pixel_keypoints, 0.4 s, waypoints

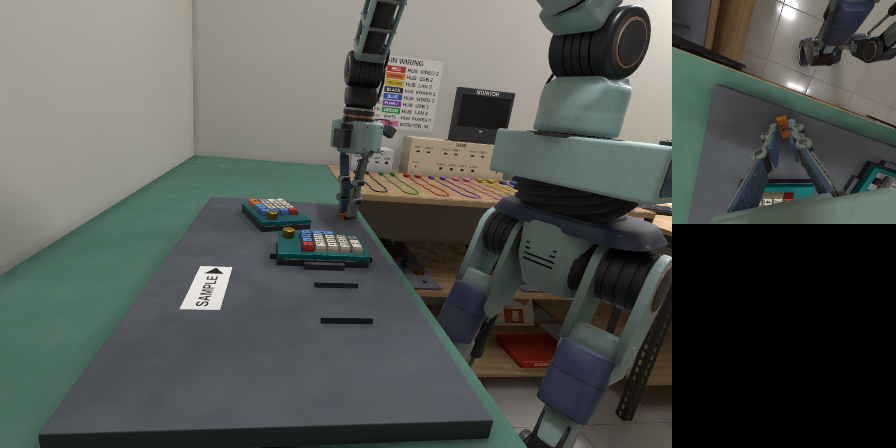R 27 -39 846, -10 95 28, 68 27 -68, 15. Camera 253, 10 -95 -29

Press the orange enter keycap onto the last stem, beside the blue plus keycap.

R517390499508470493515473506
